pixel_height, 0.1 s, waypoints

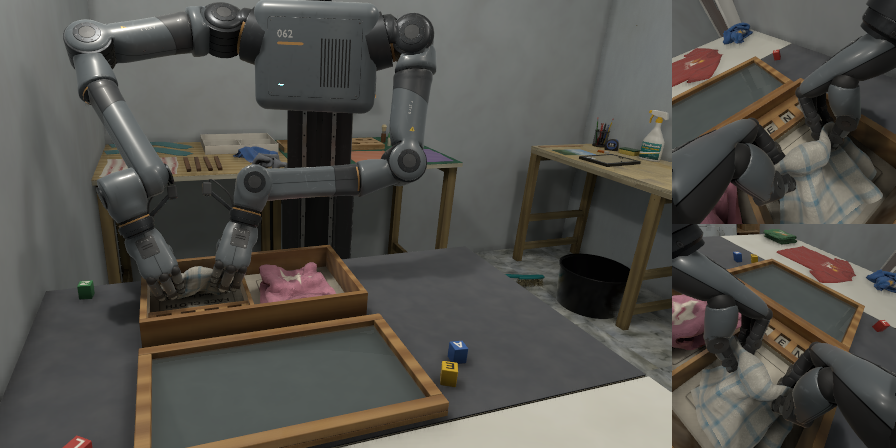R -305 496 905, 11 91 39, 52 28 -81, 0, tips 17 35 124, 24 51 125, 6 50 125, -13 48 121. L -227 494 932, -34 91 24, -9 -28 96, 0, tips 15 -32 124, 23 -47 124, 6 -49 125, -13 -48 121. Base. Camera 541, 1 36 93, 100 -4 0

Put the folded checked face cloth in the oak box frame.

R176293040495500499500t503528489i499482492m500491495r500500500 L217287042496500499500t505471488i499515493m500510495r500500500
